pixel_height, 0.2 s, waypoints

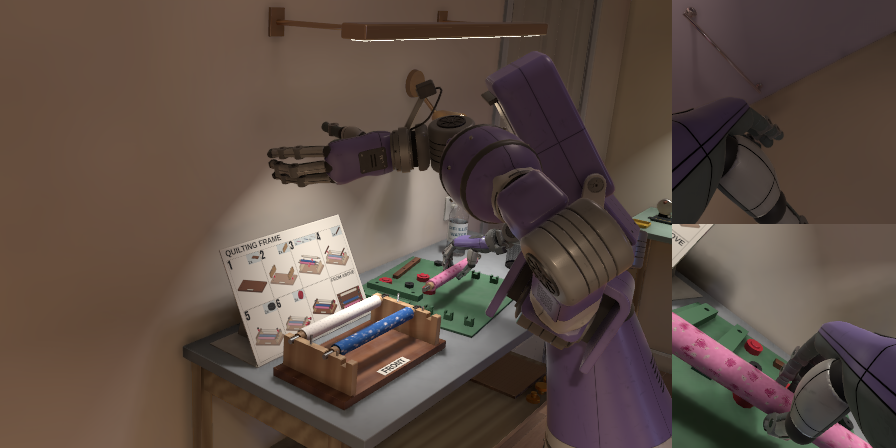R 359 723 1893, -30 94 19, -78 -35 51, 26, tips 16 25 124, 21 66 126, 4 66 125, -13 66 122. L -40 215 1074, -76 0 65, 63 -28 73, 96, tips 15 12 123, 21 -106 124, 4 -106 125, -13 -107 122. Base. Camera 805, 1 30 95, 100 -4 0

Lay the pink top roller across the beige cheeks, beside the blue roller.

R439259117504501505485t500517495i499491497m500496499r500497499 L302141590 B500500500
